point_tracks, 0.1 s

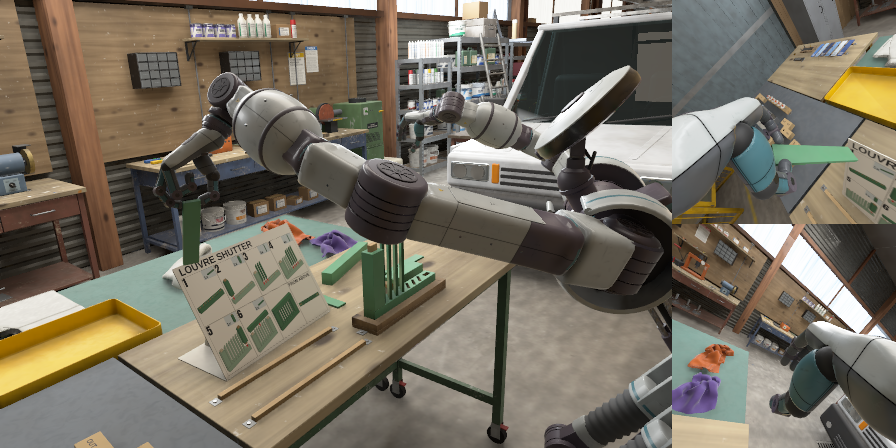R 275 -314 1908, -21 72 67, -50 -66 56, 57, tips 22 19 153, 29 96 155, 6 97 155. L -313 -36 1074, 8 97 22, 87 -17 45, 18, tips 24 -31 134, 26 -83 136, 9 -56 79. Base. Camera 708, -6 -95 -30
0: (416.5, 114.5, 1.829)
1: (412.4, 147.2, 1.887)
2: (400.9, 135.7, 1.930)
3: (0.022, 0.019, 0.153)
4: (0.029, 0.096, 0.155)
5: (0.006, 0.097, 0.155)
10: (182.1, 150.5, 1.048)
11: (199.0, 204.9, 1.082)
12: (181.2, 207.7, 1.065)
13: (0.024, -0.031, 0.134)
14: (0.026, -0.083, 0.136)
15: (0.009, -0.056, 0.079)
base: (0.000, 0.000, 0.000)

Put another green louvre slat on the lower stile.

0: (416.5, 114.6, 1.829)
1: (412.5, 147.3, 1.887)
2: (400.9, 135.8, 1.930)
5: (0.006, 0.096, 0.155)
10: (203.0, 144.7, 1.094)
11: (215.2, 198.0, 1.116)
12: (204.7, 199.3, 1.109)
13: (0.024, -0.037, 0.131)
14: (0.027, -0.074, 0.132)
